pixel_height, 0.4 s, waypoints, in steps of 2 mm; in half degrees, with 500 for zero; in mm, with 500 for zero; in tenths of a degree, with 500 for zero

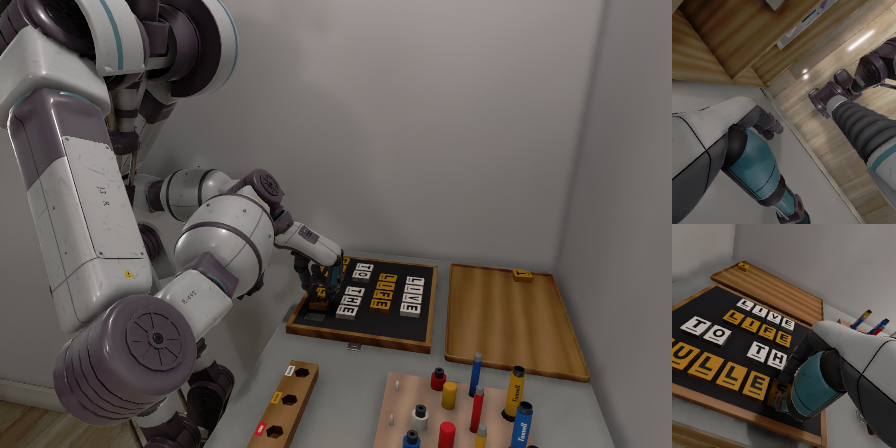R -25 504 895, 5 99 13, 95 -1 -30, 6, tips 20 39 153, 25 75 155, 9 55 79. L -291 606 1173, -73 63 27, -62 -78 12, 119, tips 21 14 152, 30 -130 154, 6 -130 154. Base. Camera 1374, 0 36 93, 100 -1 0

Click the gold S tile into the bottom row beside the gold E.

R320298427500500500494t503517494i502483494m500500500 Lt500500500m500500500 B500500500
